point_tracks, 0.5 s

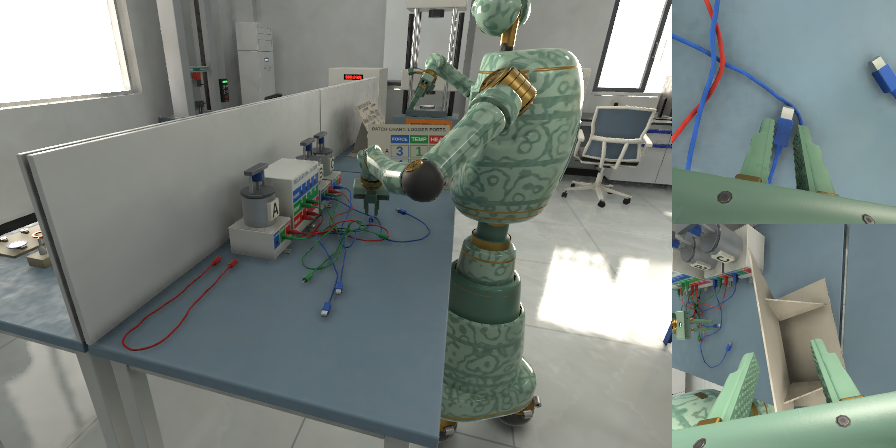R 331 -518 1657, -51 86 -9, 0 10 99, 50. L 116 -43 1261, 6 67 74, 99 6 -13, 20. Base. Camera 499, 1 -92 -40
0: (425.6, 79.6, 1.668)
1: (413.6, 99.2, 1.622)
2: (410.5, 106.0, 1.692)
10: (370.9, 182.4, 1.172)
11: (376.6, 210.2, 1.258)
12: (364.4, 209.5, 1.263)
base: (0.000, 0.000, 0.000)

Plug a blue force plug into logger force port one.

0: (425.6, 79.7, 1.668)
1: (413.6, 99.2, 1.623)
2: (410.4, 106.0, 1.693)
10: (370.7, 188.9, 1.181)
11: (376.3, 216.3, 1.266)
12: (364.2, 215.4, 1.272)
